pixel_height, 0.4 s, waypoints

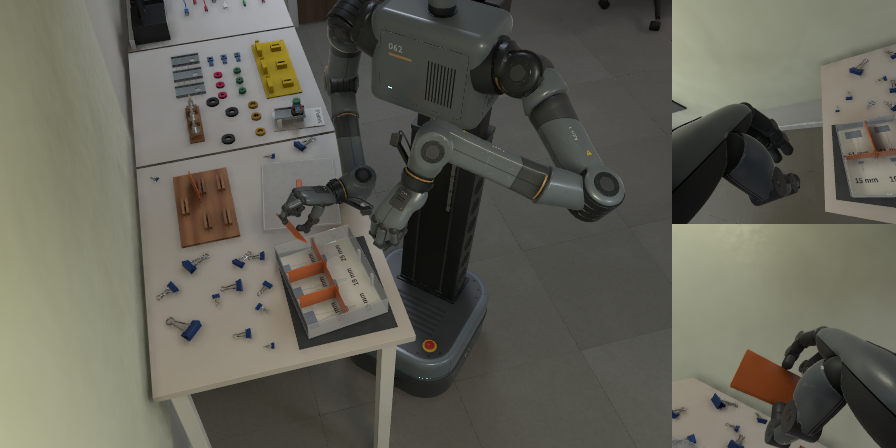R -149 1209 1088, -66 60 -45, -60 -78 -17, 26, tips 17 18 108, 27 75 109, 6 45 64, -14 43 56. L 85 1023 897, 5 99 14, 69 -14 71, 24, tips 16 -27 123, 25 -67 125, 6 -67 124, -13 -40 67. Base. Camera 1383, -2 74 67, 100 3 0

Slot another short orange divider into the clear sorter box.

R299231186488490524485t501507499i499493498m500500500r500500500 L346231315503506501501t500500500i500499500m500500500r500501500 B500500500
